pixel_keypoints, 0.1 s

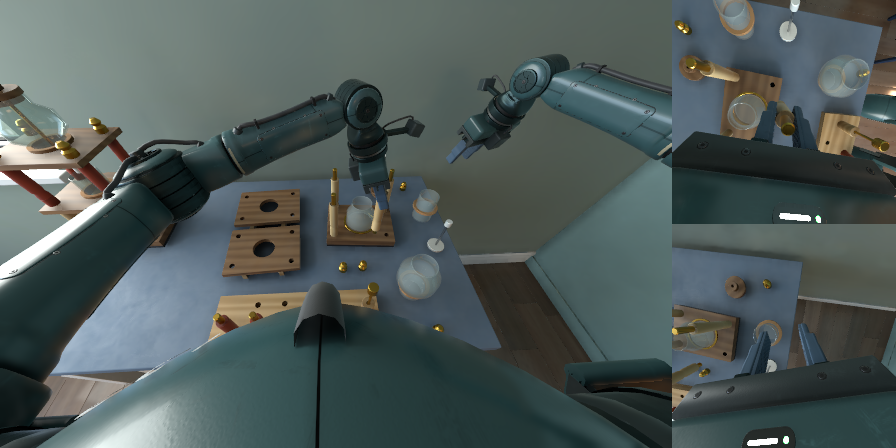R 319 -176 577, -13 36 92, 92 -30 25, 40. L 103 -55 494, 34 62 71, -5 76 -65, 21. Base. Head -3 50. Camera 532, 0 -64 -77

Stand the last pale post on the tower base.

R659341499 L548393542558466542557450531 B500500500
